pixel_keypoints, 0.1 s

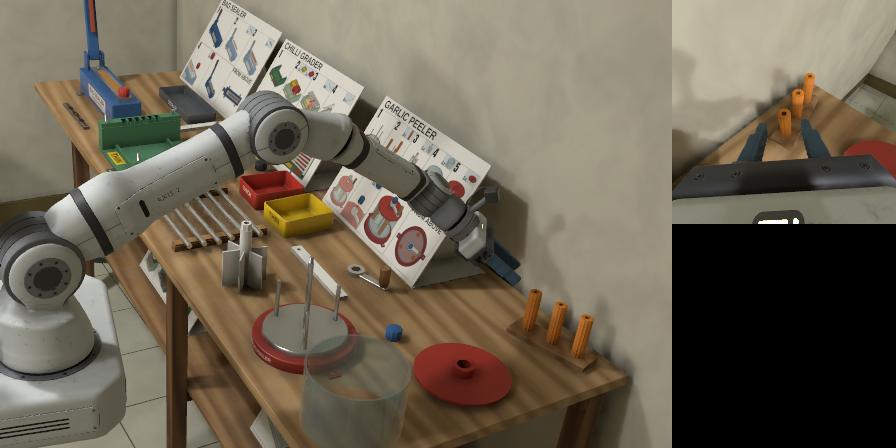R 336 88 1608, 74 65 18, -17 44 -88, 45. Camera 933, 9 -88 -47

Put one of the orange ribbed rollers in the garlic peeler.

R634513501
